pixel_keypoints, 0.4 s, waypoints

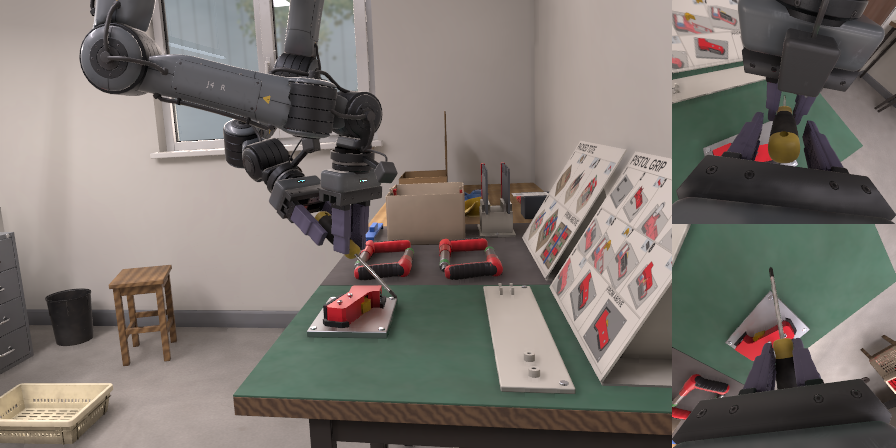R 23 31 942, -2 97 26, -72 16 -67, 27. L -4 12 966, 60 63 -48, -72 17 -68, 56. Base. Camera 350, -6 -98 -17

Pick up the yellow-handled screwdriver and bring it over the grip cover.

R515419500521524497504530504 L456446500489513514504507486 B500500500
